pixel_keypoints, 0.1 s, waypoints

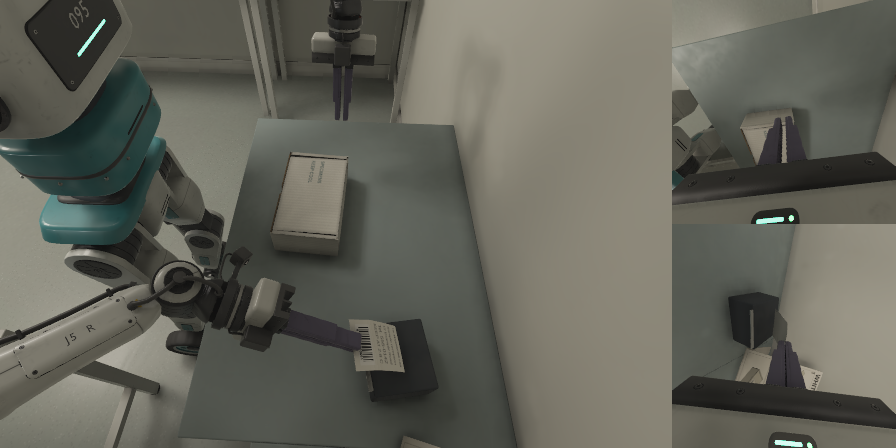R 23 178 520, 90 36 26, 43 -53 -74, 0. L 14 -260 810, -2 73 68, 100 8 -5, 7. Base. Camera 703, 0 -54 -84

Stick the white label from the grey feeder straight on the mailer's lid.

R430574533500613527504608534 L507254500511335500498334501 B499500500
